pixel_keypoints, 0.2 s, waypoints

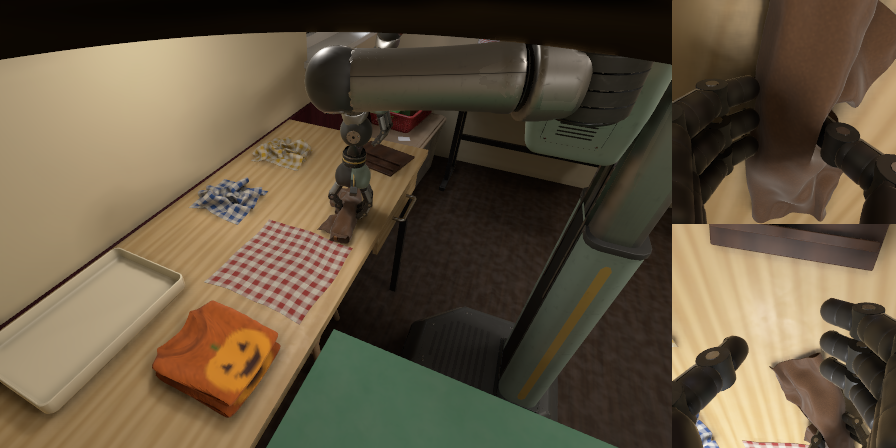R 98 -277 1153, -13 71 69, 88 40 -25, 48, tips 0 -34 145, 23 32 146, 0 32 147, -23 32 146. L 40 -44 1038, -4 76 64, -99 -9 6, 31, tips 0 24 144, 23 -25 146, 0 -24 146, -23 -25 146. Base. Camera 1446, 1 -77 -64

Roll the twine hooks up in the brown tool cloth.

R539311500520359501542372499t500500500i500500500m500500500r500500500 L516417496506471496521473496t500498500i500502500m500501500r500502500
